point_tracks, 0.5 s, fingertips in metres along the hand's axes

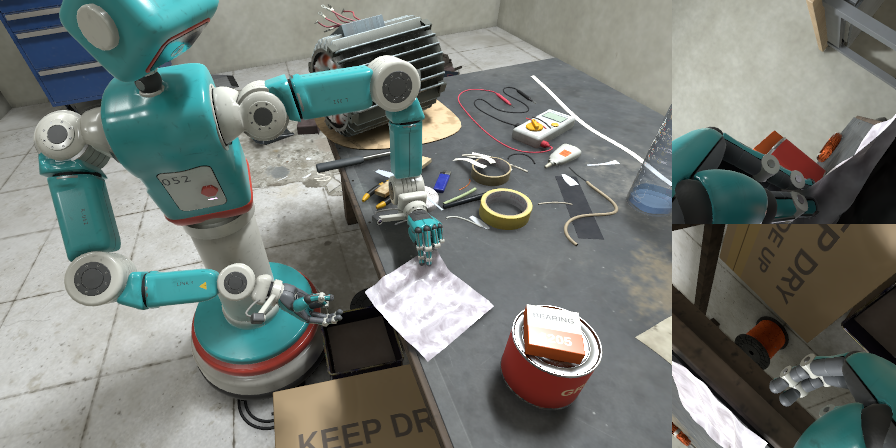R -5 136 656, 95 -16 -29, 31 73 61, 35, tips 10 8 82, 16 53 82, 4 53 83, -6 27 43, -14 26 39. L 153 62 684, 17 98 -12, -3 12 99, 0, tips 10 -25 84, 17 -31 82, 5 -31 84, -6 -26 42, -14 -26 38. Camera 552, -10 -74 -66
0: (266.5, 312.7, 0.691)
1: (326.7, 295.6, 0.640)
2: (337.0, 315.7, 0.673)
3 thumb: (0.010, 0.008, 0.082)
4 index: (0.016, 0.053, 0.082)
5 middle: (0.004, 0.053, 0.083)
6 ring: (-0.006, 0.027, 0.043)
7 little: (-0.014, 0.026, 0.039)
10: (411.1, 191.3, 0.698)
11: (422.9, 259.5, 0.694)
12: (425.8, 259.1, 0.674)
13 thumb: (0.010, -0.025, 0.084)
14 index: (0.017, -0.031, 0.082)
15 middle: (0.005, -0.031, 0.084)
16 ring: (-0.006, -0.026, 0.042)
17 little: (-0.014, -0.026, 0.038)

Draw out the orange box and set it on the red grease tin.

0: (253.7, 319.0, 0.684)
1: (313.5, 302.4, 0.633)
2: (324.6, 322.3, 0.667)
3 thumb: (0.010, 0.009, 0.082)
4 index: (0.016, 0.052, 0.083)
7 little: (-0.013, 0.026, 0.039)
10: (395.3, 186.8, 0.712)
11: (421.6, 249.0, 0.712)
12: (426.7, 247.6, 0.693)
13 thumb: (0.010, -0.034, 0.081)
14 index: (0.015, -0.027, 0.080)
15 middle: (0.004, -0.027, 0.082)
16 ring: (-0.007, -0.026, 0.042)
17 little: (-0.013, -0.026, 0.039)
